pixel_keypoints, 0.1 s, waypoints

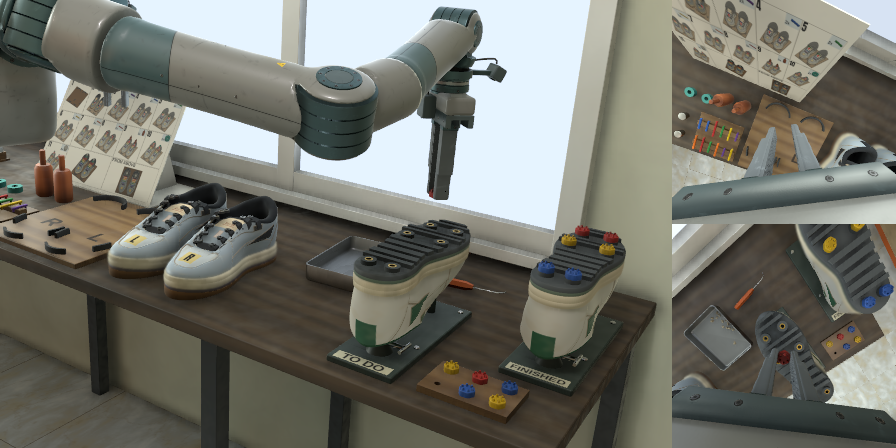R 170 -58 1345, -6 94 33, 21 34 -92, 22. L -499 -279 1831, -6 94 33, 100 7 -2, 28. Base. Camera 637, 6 -94 -33

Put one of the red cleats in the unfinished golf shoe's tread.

R604338530593438520601444538 L279236499292316500271314500 B500500500
